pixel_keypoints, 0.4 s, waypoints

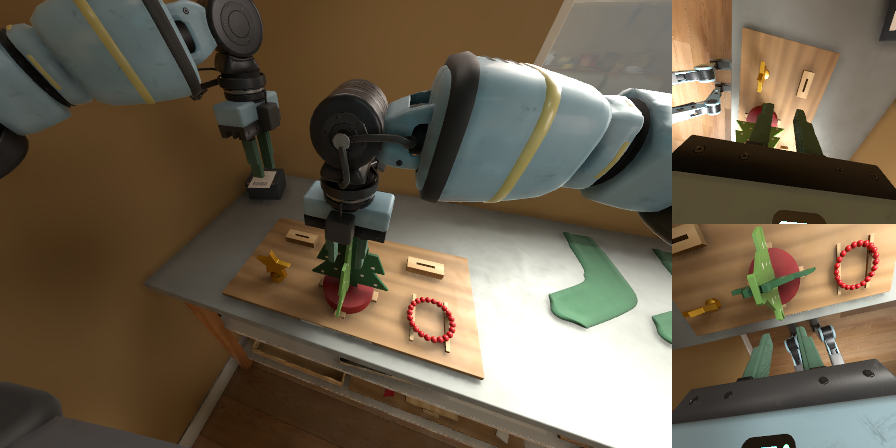R 16 53 367, 0 74 67, 95 21 -24, 33. L -142 -113 441, 1 75 66, 31 -63 71, 28. Base. Head 10 42. Camera 1263, 0 -74 -67

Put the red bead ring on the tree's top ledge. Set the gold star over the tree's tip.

R583479516533544551601586467 L411317503435407515418429489 B500500500 E501500
